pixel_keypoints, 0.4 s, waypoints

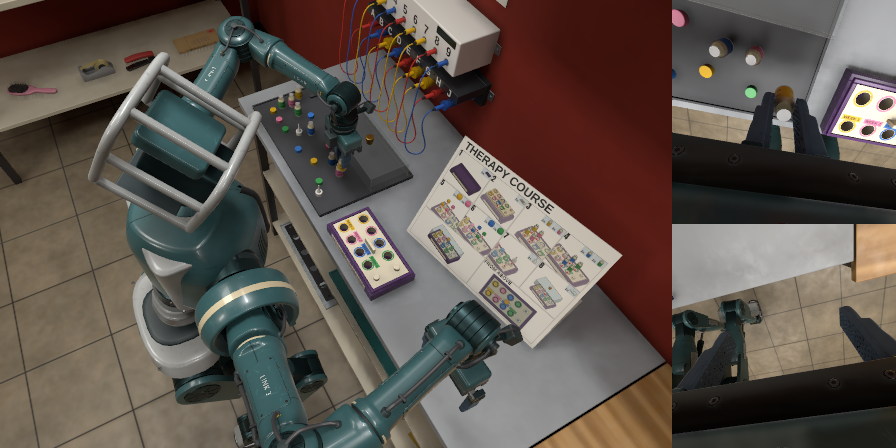R 194 264 896, 0 56 83, 45 74 -50, 110. L 17 -168 1330, -1 56 83, 46 74 -49, 21. Base. Camera 1937, 0 -56 -83

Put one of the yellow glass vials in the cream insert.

R622685500 L529422462530474466524460464 B500500500
